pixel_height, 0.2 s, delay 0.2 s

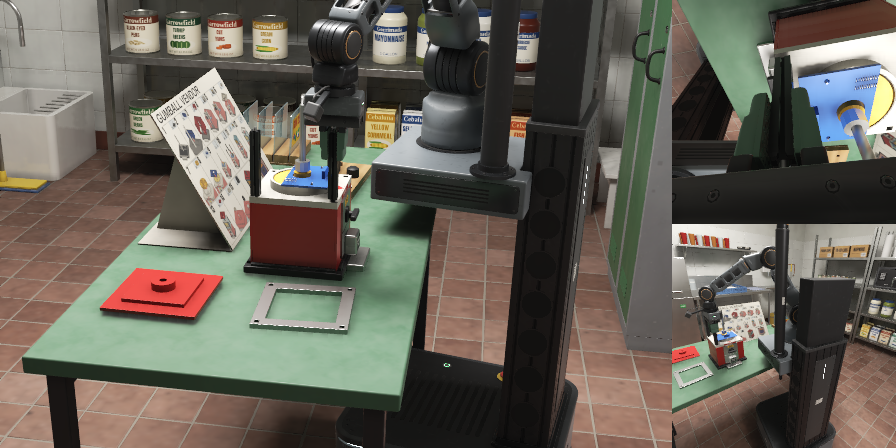R 4 477 1554, 0 100 1, -99 0 17, 16. Base. Camera 718, 1 37 93, 100 -2 0

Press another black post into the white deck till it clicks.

R332155231500500500484 B500500500
